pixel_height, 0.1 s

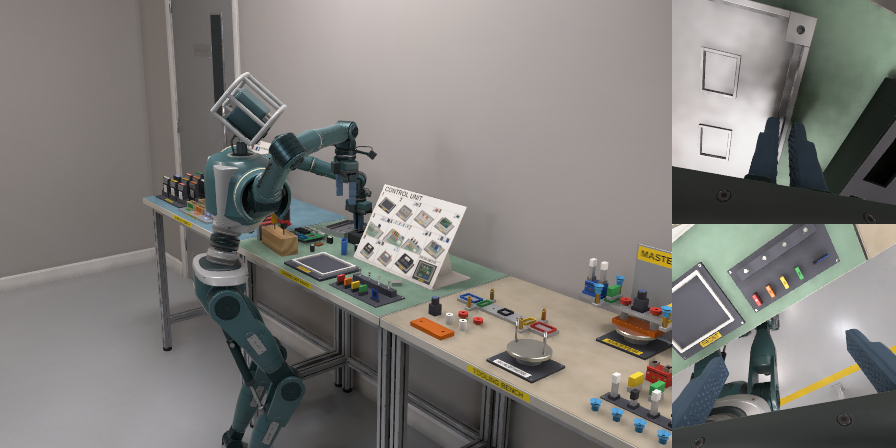R 30 551 2190, 0 100 0, 32 0 -95, 110. L 92 854 2849, 0 100 1, 72 1 -69, 11. Base. Camera 880, 0 28 96, 100 0 0

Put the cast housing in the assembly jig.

L357227025500500500489 B500500500
